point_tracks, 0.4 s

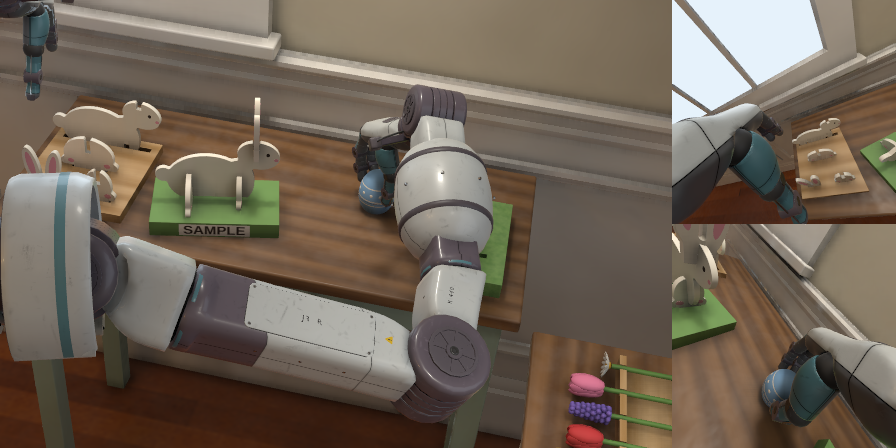R 74 -71 1851, -7 76 65, -39 -61 68, 54, tips 21 22 153, 34 95 155, 9 96 154. L -467 -251 1650, -7 77 63, 7 64 -77, 119, tips 22 14 152, 30 -130 154, 6 -130 154. Base. Camera 1170, 7 -77 -64
0: (383.4, 127.2, 1.773)
1: (385.7, 195.3, 1.825)
2: (368.3, 170.8, 1.876)
3: (0.021, 0.022, 0.153)
4: (0.034, 0.095, 0.155)
5: (0.009, 0.096, 0.154)
10: (29.4, -5.7, 1.573)
11: (31.6, 87.3, 1.596)
12: (45.0, 41.2, 1.703)
13: (0.022, 0.014, 0.152)
14: (0.030, -0.130, 0.154)
15: (0.006, -0.130, 0.154)
base: (0.000, 0.000, 0.000)

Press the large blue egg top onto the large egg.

0: (383.0, 133.8, 1.782)
1: (383.5, 198.9, 1.839)
2: (369.8, 179.6, 1.879)
3: (0.025, 0.062, 0.142)
4: (0.032, 0.074, 0.150)
5: (0.008, 0.076, 0.149)
10: (29.8, -5.7, 1.574)
11: (31.9, 87.3, 1.597)
12: (45.3, 41.2, 1.704)
